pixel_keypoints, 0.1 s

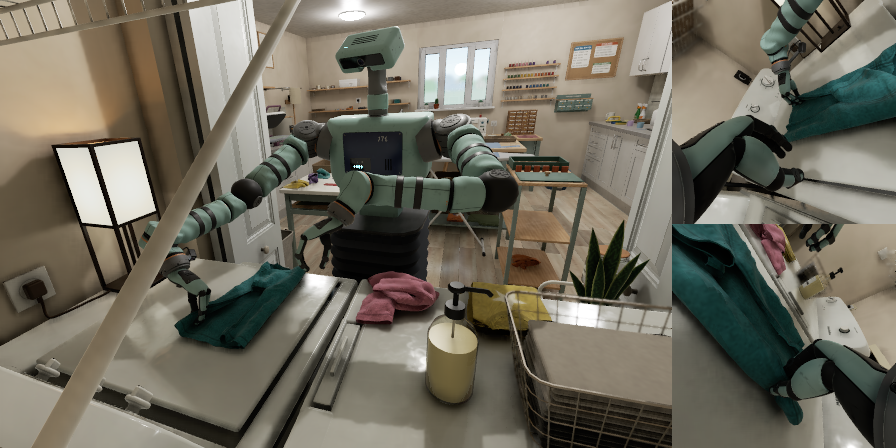R -309 212 734, 0 99 12, 88 6 -48, 0, tips 12 33 106, 19 41 105, 4 41 106. L -50 93 741, -5 98 18, 92 -2 38, 26, tips 13 -20 105, 18 -59 105, 3 -59 105. Base. Camera 470, -6 -93 -35

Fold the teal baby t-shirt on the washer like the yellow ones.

R360561500359637502367640497t503528487i496483491m500490494 L479481500t500500500i500500500m500500500 B500500500
